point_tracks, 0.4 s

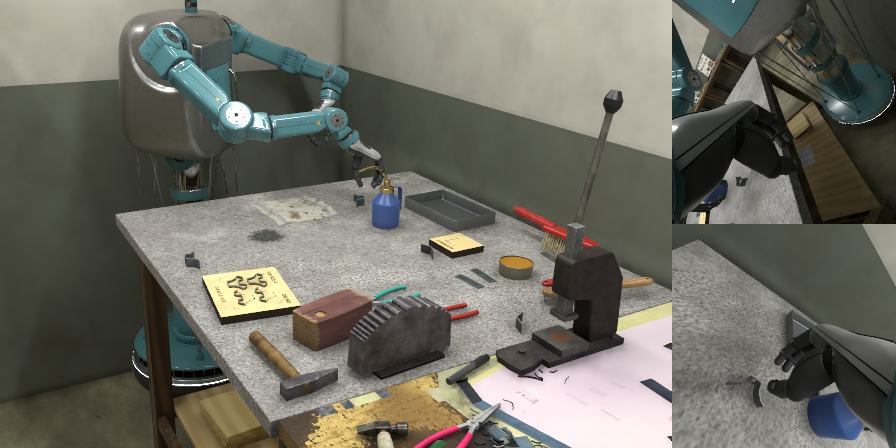R 93 -123 2164, -2 94 35, 99 -2 11, 24, tips 15 27 125, 24 67 125, 7 66 125. L -49 -283 2468, 20 94 26, 76 -32 57, 24, tips 16 -27 124, 23 -66 125, 7 -66 125. Base. Camera 717, 2 -94 -35
0: (367.4, 142.4, 2.122)
1: (358.8, 181.8, 2.162)
2: (373.4, 181.5, 2.167)
3: (0.015, 0.027, 0.125)
4: (0.024, 0.067, 0.125)
5: (0.007, 0.066, 0.125)
10: (313.1, 104.9, 2.437)
11: (325.6, 138.1, 2.480)
12: (315.5, 141.4, 2.455)
13: (0.016, -0.027, 0.124)
14: (0.023, -0.066, 0.125)
15: (0.007, -0.066, 0.125)
base: (0.000, 0.000, 0.000)

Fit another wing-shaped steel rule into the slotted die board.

0: (364.3, 152.4, 2.146)
1: (356.0, 191.3, 2.185)
2: (370.2, 191.0, 2.190)
4: (0.024, 0.066, 0.125)
5: (0.007, 0.065, 0.125)
13: (0.016, -0.026, 0.125)
